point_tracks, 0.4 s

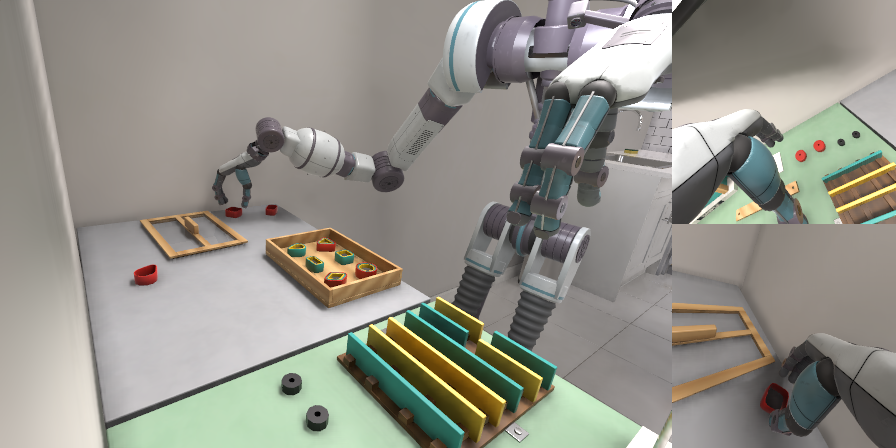R -335 -77 1211, -8 94 34, -95 -17 25, 58, tips 21 19 153, 33 97 154, 9 97 154. L 221 -24 357, -7 94 34, 77 -16 61, 119, tips 22 14 152, 30 -130 154, 6 -130 154. Base. Camera 416, 7 -94 -34
0: (232.0, 163.2, 1.169)
1: (243.3, 201.3, 1.201)
2: (222.3, 197.6, 1.220)
3: (0.021, 0.019, 0.153)
4: (0.033, 0.097, 0.154)
5: (0.009, 0.097, 0.154)
10: (603.0, 64.2, 0.316)
11: (588.8, 190.9, 0.400)
12: (531.0, 208.4, 0.315)
13: (0.022, 0.014, 0.152)
14: (0.030, -0.130, 0.154)
15: (0.006, -0.130, 0.154)
base: (0.000, 0.000, 0.000)

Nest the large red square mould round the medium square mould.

0: (232.1, 171.2, 1.177)
1: (241.6, 208.6, 1.211)
2: (224.1, 205.5, 1.227)
3: (0.022, 0.026, 0.153)
4: (0.033, 0.091, 0.154)
5: (0.009, 0.091, 0.154)
10: (602.8, 64.4, 0.317)
11: (588.7, 190.9, 0.400)
12: (530.9, 208.5, 0.315)
